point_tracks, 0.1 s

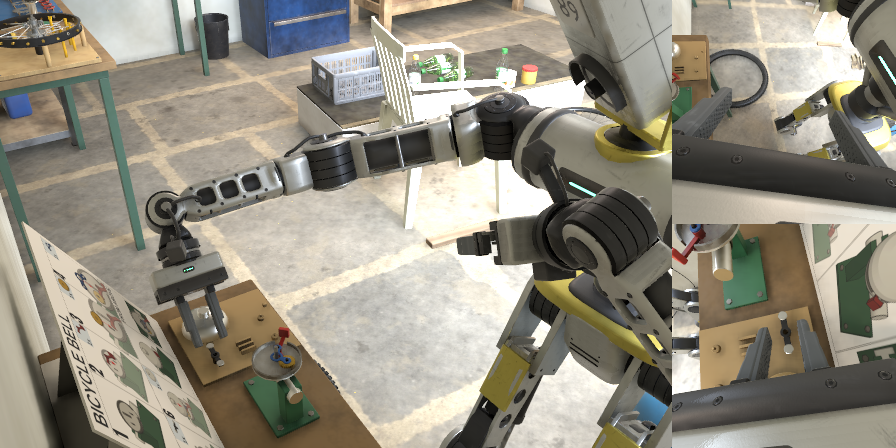R -199 175 1032, 36 93 -10, -86 29 -41, 30. L 210 19 780, -14 6 99, 98 -11 14, 110. Camera 1621, -1 -83 -56
0: (182.6, 263.1, 1.044)
1: (223.2, 328.6, 1.042)
2: (193.1, 340.1, 1.022)
10: (559.8, 234.7, 0.661)
11: (562.9, 232.7, 0.789)
12: (459.6, 245.3, 0.770)

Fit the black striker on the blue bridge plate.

0: (185.2, 271.3, 1.046)
1: (225.9, 336.6, 1.044)
2: (196.0, 348.3, 1.024)
10: (559.8, 234.6, 0.661)
11: (562.9, 232.6, 0.789)
12: (459.6, 245.2, 0.770)
